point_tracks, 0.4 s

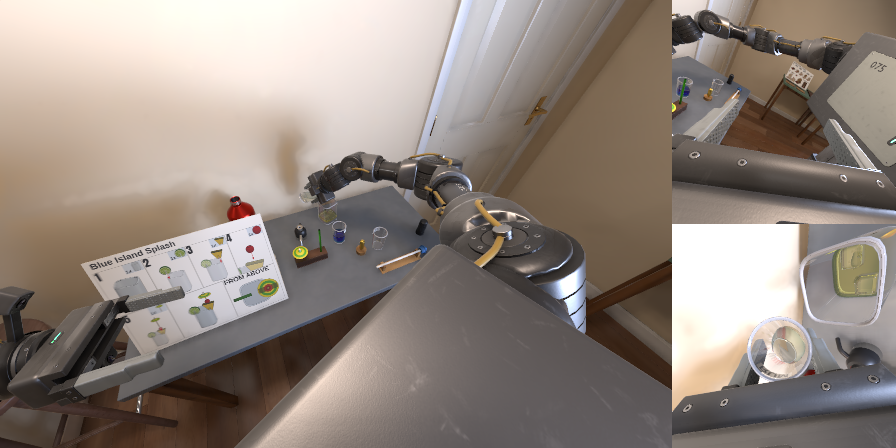R -101 -120 903, -51 15 85, 44 89 11, 51. L -245 140 319, 93 -21 29, 35 41 -84, 110. Base. Head -42 48. Camera 719, 0 -67 -74
0: (323.6, 184.4, 0.801)
1: (305.9, 185.0, 0.899)
2: (313.8, 201.1, 0.907)
10: (53.7, 353.2, 0.284)
11: (146.7, 364.6, 0.264)
12: (174.5, 290.9, 0.373)
base: (0.000, 0.000, 0.000)
head: (-0.740, 0.830)

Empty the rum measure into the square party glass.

0: (329.5, 187.4, 0.810)
1: (307.9, 184.5, 0.894)
2: (312.6, 200.4, 0.905)
10: (53.5, 353.3, 0.284)
11: (146.5, 364.8, 0.264)
12: (174.3, 290.9, 0.373)
